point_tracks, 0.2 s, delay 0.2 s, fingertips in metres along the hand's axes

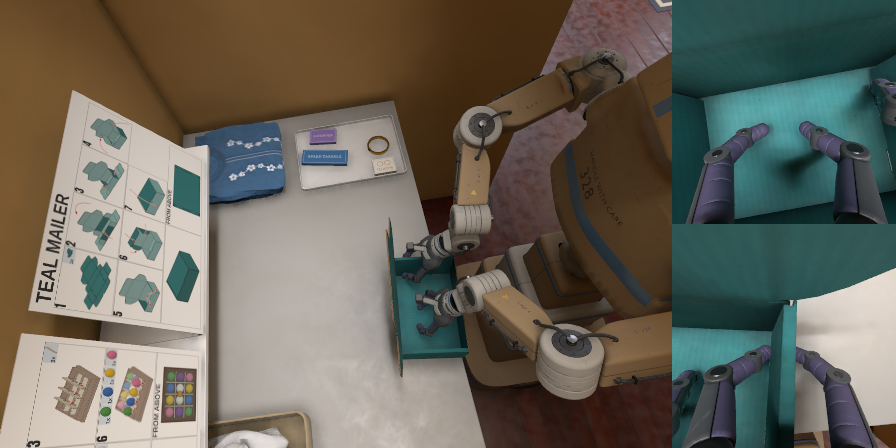R 195 121 1178, -45 42 79, -2 -89 46, 18, tips 0 -22 147, 0 13 147. L 226 245 1119, -33 38 86, 12 -89 44, 35, tips 0 26 146, 0 -25 146. Base. Camera 1942, -9 -45 -89
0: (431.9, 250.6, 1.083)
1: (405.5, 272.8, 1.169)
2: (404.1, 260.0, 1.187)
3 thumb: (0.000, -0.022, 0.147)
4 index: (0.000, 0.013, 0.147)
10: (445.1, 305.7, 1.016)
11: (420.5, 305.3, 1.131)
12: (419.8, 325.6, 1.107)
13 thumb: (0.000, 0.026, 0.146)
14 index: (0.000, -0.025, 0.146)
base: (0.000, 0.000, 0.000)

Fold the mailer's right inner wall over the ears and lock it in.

0: (431.7, 250.3, 1.084)
1: (404.9, 269.4, 1.174)
2: (404.2, 262.7, 1.183)
3 thumb: (0.000, 0.010, 0.130)
4 index: (0.000, -0.027, 0.120)
10: (445.7, 307.8, 1.025)
11: (422.2, 302.4, 1.148)
12: (421.1, 332.6, 1.112)
13 thumb: (0.000, 0.035, 0.149)
14 index: (0.000, -0.042, 0.149)
